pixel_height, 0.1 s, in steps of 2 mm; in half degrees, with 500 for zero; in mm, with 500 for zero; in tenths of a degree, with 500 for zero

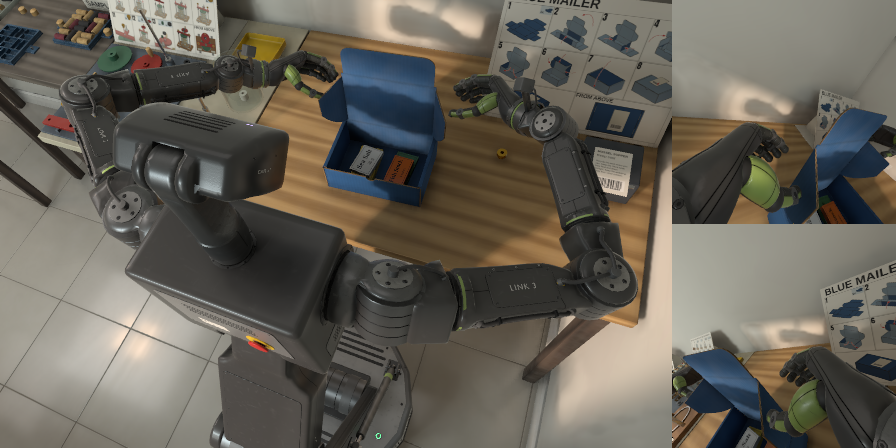R 153 774 707, -86 44 26, 29 -1 96, 50, tips 15 15 124, 21 79 125, 4 79 125, -13 79 121, -27 82 109. L -135 796 817, 79 50 -37, -46 7 -89, 50, tips 15 -14 125, 21 -79 126, 4 -79 125, -12 -80 122, -27 -82 109. Base. Camera 1866, -12 87 48, 99 14 0

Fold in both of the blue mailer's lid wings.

R455098540496506506501t500500500i500500500m500500500r500500500l500500500 L328085528485487496499t500500500i500500500m500500500r500500500l500500500 B500500500
